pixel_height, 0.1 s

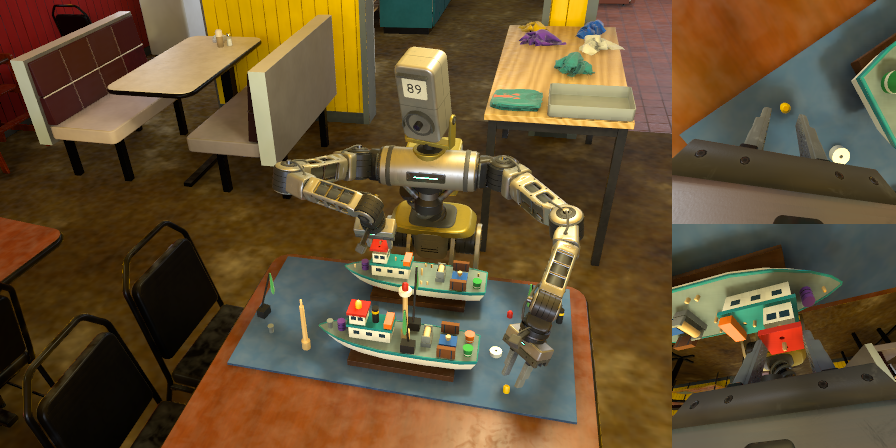R 63 1020 1450, 14 87 48, -96 0 27, 51. L 362 1156 1045, -31 94 -15, -47 -1 88, 36. Base. Camera 1212, -4 55 84, 100 6 0

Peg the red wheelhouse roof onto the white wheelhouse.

R379242192500500500490 L512376055499500500500 B500500500
